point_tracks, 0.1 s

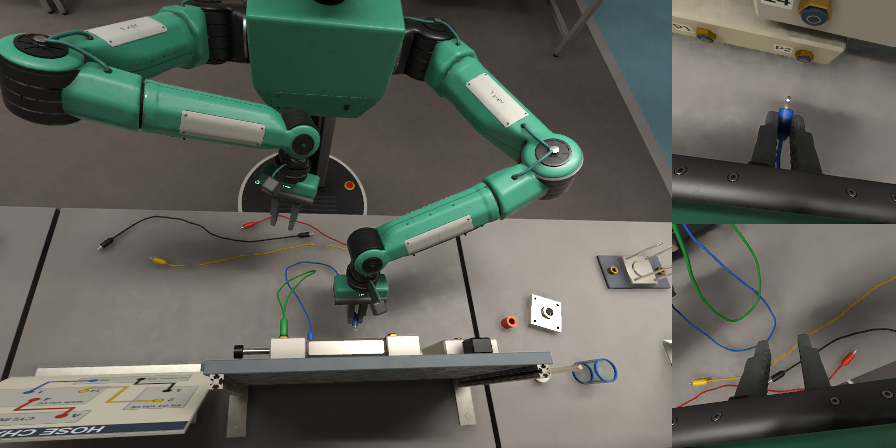R -114 -6 811, -21 76 62, -97 -26 -2, 28. L 44 214 866, -8 78 62, -99 0 -13, 13. Base. Camera 939, 13 -44 -89
0: (289.8, 173.5, 0.737)
1: (292.8, 223.2, 0.811)
2: (271.3, 217.5, 0.810)
10: (360.7, 280.5, 0.792)
11: (347.1, 316.5, 0.864)
12: (361.1, 316.0, 0.868)
base: (0.000, 0.000, 0.000)

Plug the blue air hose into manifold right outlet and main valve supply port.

0: (286.2, 173.1, 0.737)
1: (289.4, 222.8, 0.812)
2: (267.9, 217.0, 0.811)
10: (354.4, 288.8, 0.792)
11: (343.4, 324.2, 0.864)
12: (352.0, 324.1, 0.867)
